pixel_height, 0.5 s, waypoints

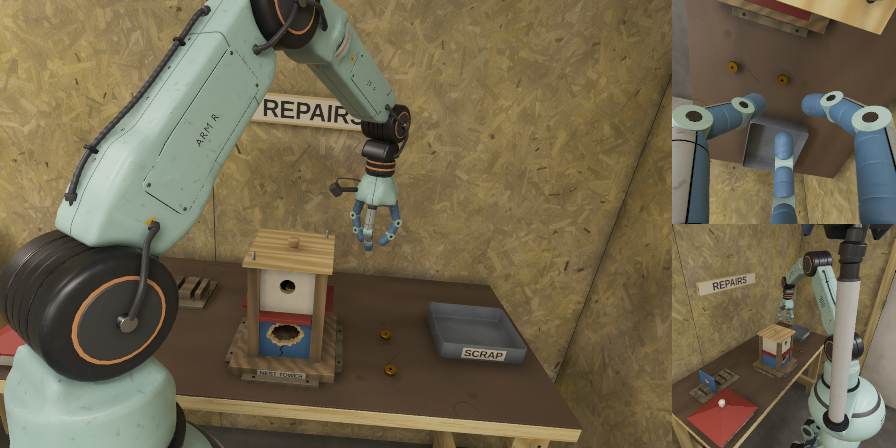R 106 342 777, 1 100 1, 28 -1 96, 35, tips 0 -26 146, 22 13 146, -22 13 146. Base. Camera 610, 3 37 93, 100 -9 0

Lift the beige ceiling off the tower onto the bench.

R314220313500524500501t500501500i500500500m500500500
